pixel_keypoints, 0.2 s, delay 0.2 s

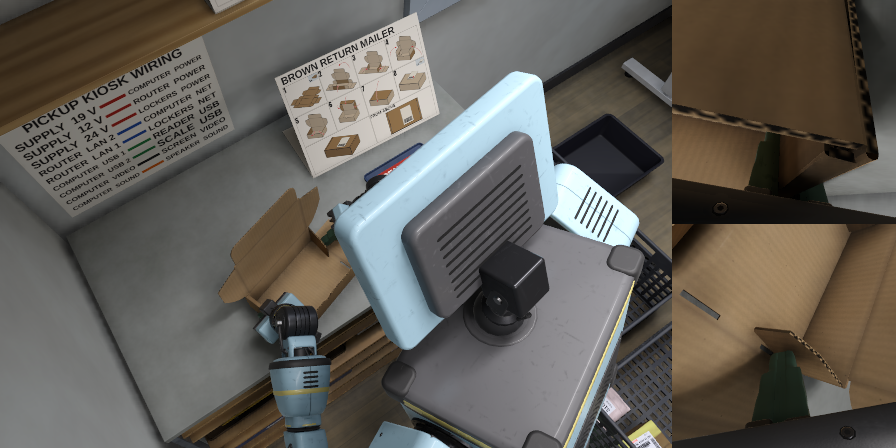R -23 40 1445, -63 52 57, -73 -15 -67, 0. L -170 216 1373, -43 5 90, -62 71 -34, 9. Base. Camera 2134, -6 -47 -88

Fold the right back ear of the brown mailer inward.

R504513480477537492471532494 L446638500426637501432627499 B500500500
